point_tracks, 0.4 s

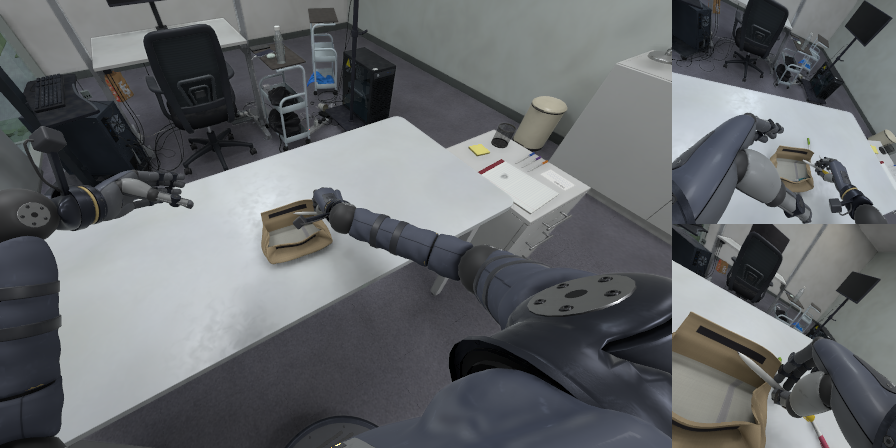R -52 -37 880, -16 36 92, -24 -92 31, 5, tips 15 36 125, 21 57 126, 3 55 125, -13 51 122, -28 52 109. L -295 -64 554, 80 4 60, 51 48 -72, 96, tips 15 12 123, 21 -106 124, 4 -106 125, -13 -107 122, -28 -104 102. Camera 748, 0 -64 -76
0: (323.0, 192.9, 0.770)
1: (318.9, 214.5, 0.876)
2: (317.1, 207.1, 0.884)
3: (0.015, 0.036, 0.125)
4: (0.021, 0.057, 0.126)
5: (0.003, 0.055, 0.125)
6: (-0.013, 0.051, 0.122)
7: (-0.028, 0.052, 0.109)
10: (100.3, 181.9, 0.482)
11: (185.1, 202.6, 0.512)
12: (177.3, 178.5, 0.595)
13: (0.015, 0.012, 0.123)
14: (0.021, -0.106, 0.124)
15: (0.004, -0.106, 0.125)
16: (-0.013, -0.107, 0.122)
17: (-0.028, -0.104, 0.102)

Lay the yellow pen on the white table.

0: (348.6, 191.1, 0.797)
1: (337.3, 206.6, 0.908)
2: (337.0, 200.5, 0.912)
3: (0.015, 0.044, 0.122)
4: (0.021, 0.053, 0.124)
5: (0.004, 0.054, 0.124)
6: (-0.013, 0.050, 0.121)
10: (99.9, 182.0, 0.482)
11: (184.8, 202.7, 0.512)
12: (177.0, 178.6, 0.595)
